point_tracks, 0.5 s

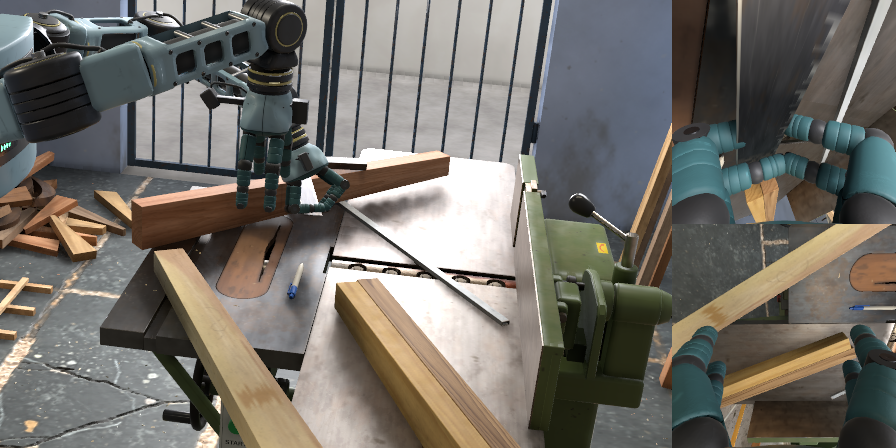R -98 -56 1527, -8 92 39, 11 -38 92, 112, tips 19 -66 131, 19 66 131, -19 66 131, -19 -66 131. L -18 -13 1991, 41 90 14, 88 -43 20, 0, tips 19 5 107, 19 -5 108, -19 -4 106, -19 5 107. Camera 818, 8 -92 -39
0: (267.9, 97.7, 1.481)
1: (254.6, 199.7, 1.467)
2: (271.2, 166.1, 1.588)
3: (0.019, -0.066, 0.131)
4: (0.019, 0.066, 0.131)
5: (-0.019, 0.066, 0.131)
6: (-0.019, -0.066, 0.131)
10: (296.9, 154.4, 1.974)
11: (329.9, 213.4, 1.993)
12: (320.0, 218.2, 1.989)
13: (0.019, 0.005, 0.107)
14: (0.019, -0.005, 0.108)
15: (-0.019, -0.004, 0.106)
16: (-0.019, 0.005, 0.107)

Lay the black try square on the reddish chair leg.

0: (267.5, 97.6, 1.481)
1: (254.3, 199.6, 1.467)
2: (270.9, 166.0, 1.588)
10: (291.7, 155.6, 1.993)
11: (329.8, 211.5, 1.990)
12: (320.3, 216.7, 1.984)
13: (0.019, -0.005, 0.099)
14: (0.019, 0.011, 0.092)
15: (-0.019, 0.010, 0.094)
16: (-0.019, -0.011, 0.093)
